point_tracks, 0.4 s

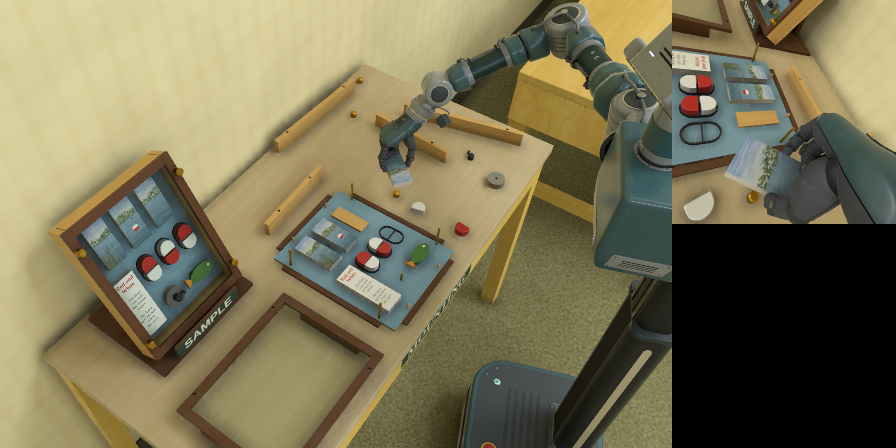R 153 -150 1680, 4 75 66, -97 19 -15, 29, tips 14 16 124, 15 76 125, 6 45 62, -10 43 56, -22 42 51. Base. Camera 1326, 0 -63 -77
0: (395.6, 124.6, 1.600)
1: (404.0, 162.7, 1.683)
2: (385.6, 166.0, 1.676)
3: (0.014, 0.016, 0.124)
4: (0.015, 0.076, 0.125)
5: (0.006, 0.045, 0.062)
6: (-0.010, 0.043, 0.056)
7: (-0.022, 0.042, 0.051)
base: (0.000, 0.000, 0.000)

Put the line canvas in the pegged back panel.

0: (391.7, 128.3, 1.591)
1: (394.6, 169.1, 1.668)
2: (381.4, 167.7, 1.671)
3: (0.015, 0.034, 0.121)
4: (0.016, 0.058, 0.121)
7: (-0.021, 0.041, 0.051)
